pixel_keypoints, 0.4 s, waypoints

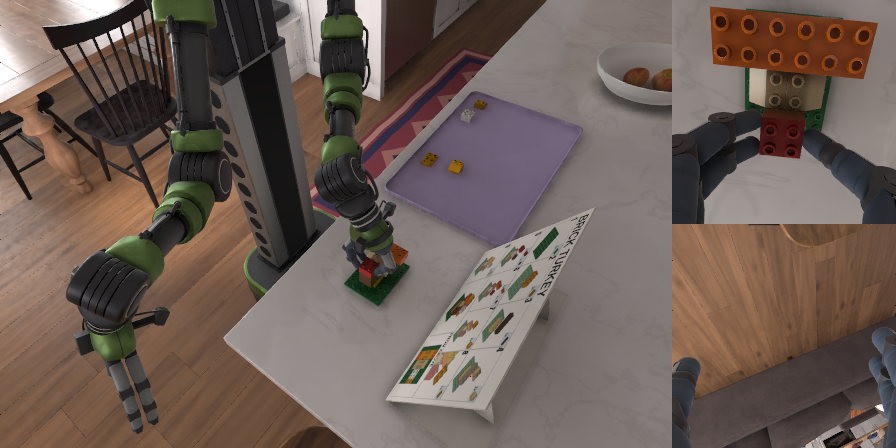R -334 269 700, 2 92 39, 67 27 -69, 126, tips 0 -75 146, 12 74 147, -12 74 147. L 72 88 930, 4 60 80, 78 48 -40, 30, tips 0 22 144, 12 -25 147, -12 -25 147. Base. Camera 872, -7 -62 -78

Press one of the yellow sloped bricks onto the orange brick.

R275655502277714501309787500i500500500m500500500 L539478478549543476524521482t500509501i500494499m500494499 B500500500
